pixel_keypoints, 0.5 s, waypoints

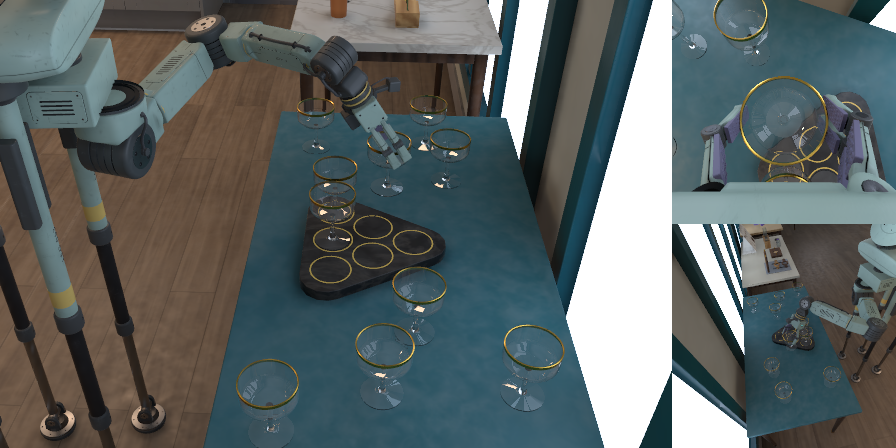R 116 -161 1500, 49 60 64, 29 58 -76, 90. Base. Camera 933, 1 -80 -60

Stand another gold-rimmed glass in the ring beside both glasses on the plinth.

R516361453537403454552443453 B500500500
